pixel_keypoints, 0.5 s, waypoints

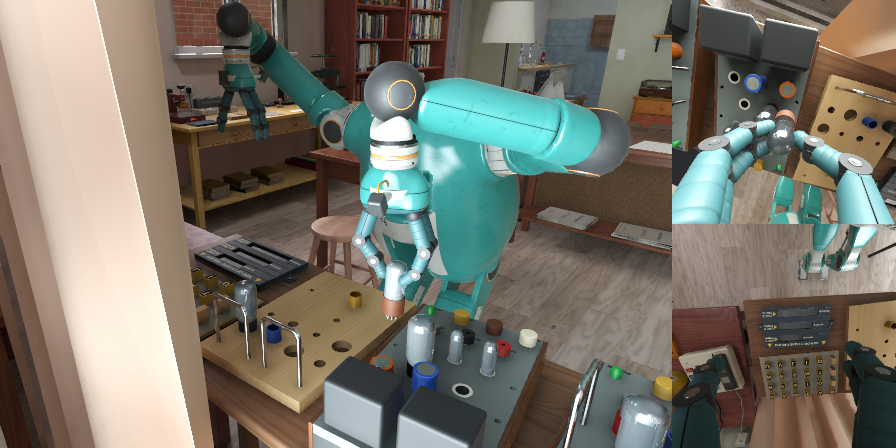R -220 -218 1114, -1 93 36, 75 24 -61, 126, tips 0 -75 146, 12 74 147, -12 74 147. L 79 63 655, 4 94 34, -91 -11 41, 17, tips 0 17 144, 12 -18 146, -12 -18 147. Base. Camera 520, 1 -93 -36

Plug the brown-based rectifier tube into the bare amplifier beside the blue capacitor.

R401277500 L628490373614626376633632384t500469483i500525488m500526488
